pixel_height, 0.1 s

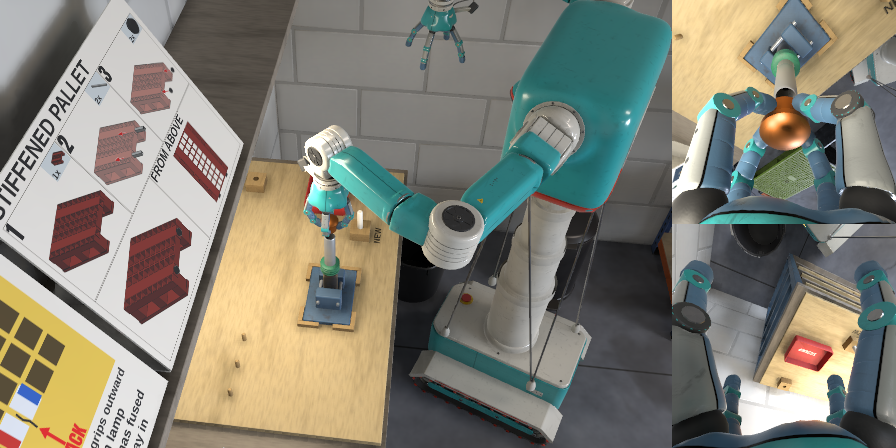R 247 1028 1507, 0 100 0, -49 0 -87, 126, tips 0 -73 123, 72 0 123, 0 72 123, -72 0 123. L -19 1107 994, -1 100 0, 15 0 99, 25, tips 0 18 122, 17 0 121, 0 -20 122, -21 0 122. Base. Camera 1388, 0 74 67, 100 0 0

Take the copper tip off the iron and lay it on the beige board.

R434049360r500500500 L325217289500500500485t500473481i467500475m498538469r539500467 B500500500
